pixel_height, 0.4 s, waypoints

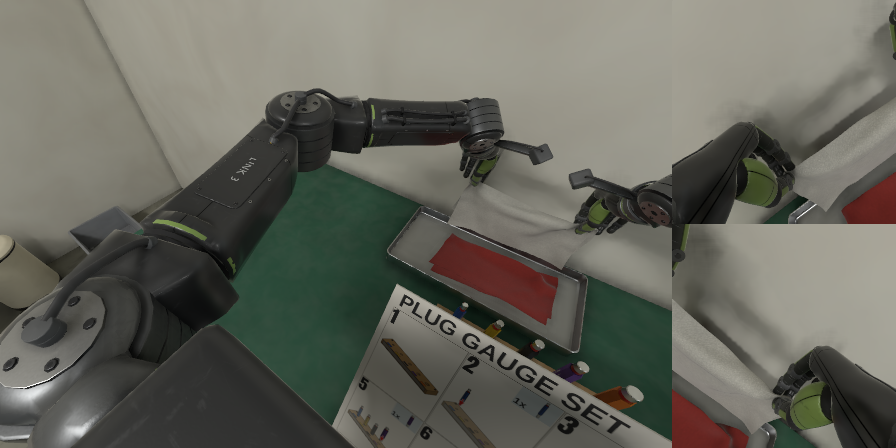R 503 413 383, 8 99 11, 52 -13 84, 0, tips 16 40 124, 21 54 125, 4 54 125, -12 48 122, -28 50 110. L 330 397 516, 8 99 10, -66 13 -74, 0, tips 15 -41 123, 21 -54 125, 4 -54 125, -13 -50 121, -28 -52 110. Base. Camera 583, 0 73 69, 100 0 0

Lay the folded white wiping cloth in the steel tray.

R576230153500500500500t500507498i499496499m500499499r500500500l500500500 L474184167500500500500t501496499i499504499m500499500r500500500l500500500 B500500500
